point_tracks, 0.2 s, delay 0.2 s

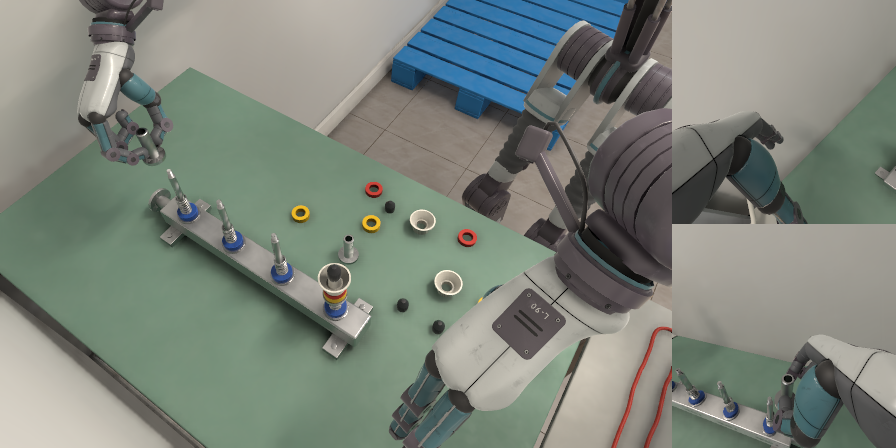R -298 -114 788, 40 71 58, -57 69 -45, 5, tips 24 38 133, 27 72 135, 9 55 79. L 119 149 465, 2 55 83, 77 -54 35, 119, tips 21 13 152, 30 -130 154, 6 -130 154. Base. Camera 794, -2 -55 -83
0: (99.0, 86.6, 0.717)
1: (155.2, 147.0, 0.793)
2: (143.7, 156.6, 0.782)
3: (0.024, 0.038, 0.133)
4: (0.027, 0.072, 0.135)
5: (0.009, 0.055, 0.079)
10: (492.9, 334.8, 0.365)
11: (508.2, 335.3, 0.489)
12: (408.5, 431.5, 0.441)
13: (0.021, 0.013, 0.152)
14: (0.030, -0.130, 0.154)
15: (0.006, -0.130, 0.154)
base: (0.000, 0.000, 0.000)

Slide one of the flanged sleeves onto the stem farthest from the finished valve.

0: (105.4, 92.0, 0.712)
1: (160.2, 153.3, 0.787)
2: (150.9, 161.1, 0.778)
3: (0.025, 0.044, 0.131)
4: (0.028, 0.065, 0.133)
10: (492.5, 335.3, 0.365)
11: (507.9, 335.6, 0.489)
12: (408.2, 431.9, 0.441)
